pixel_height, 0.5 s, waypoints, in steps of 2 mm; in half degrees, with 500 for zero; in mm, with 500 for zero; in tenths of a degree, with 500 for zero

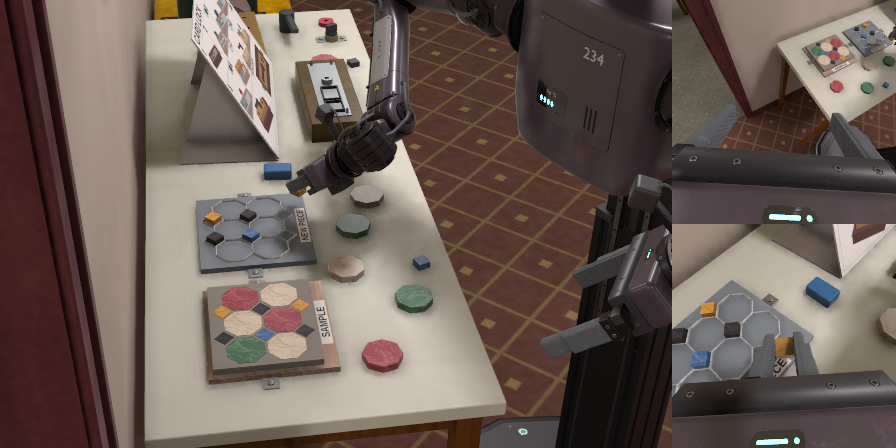R -63 1002 1573, -60 64 48, 62 0 78, 21. L 242 671 816, -66 68 32, 43 -1 90, 110. Base. Camera 1920, 0 57 82, 100 0 0

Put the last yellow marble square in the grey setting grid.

R282197451500496501479 L571308624 B500500500
